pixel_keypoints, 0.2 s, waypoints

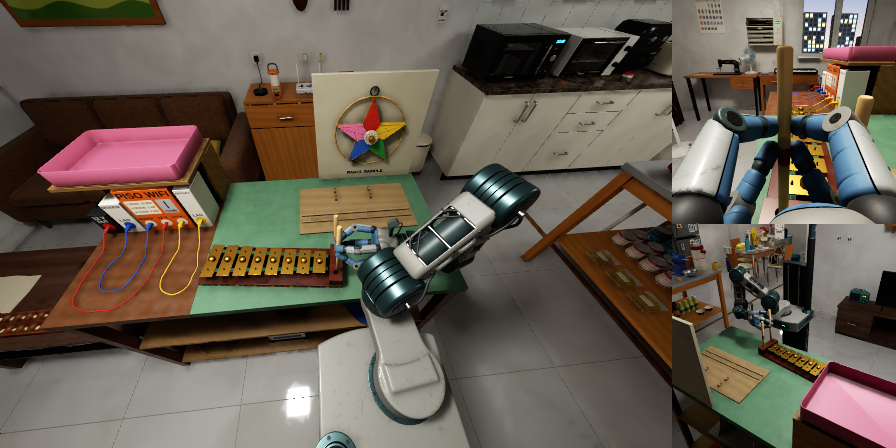R 13 66 639, -100 5 -4, -5 -9 99, 20, tips 0 -19 157, 20 0 157, 0 20 158, -20 0 157. Base. Camera 725, 0 -64 -77

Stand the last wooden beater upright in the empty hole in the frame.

R543532497501538510501535487t500508497i489500495m500486493r511500495 B500500500
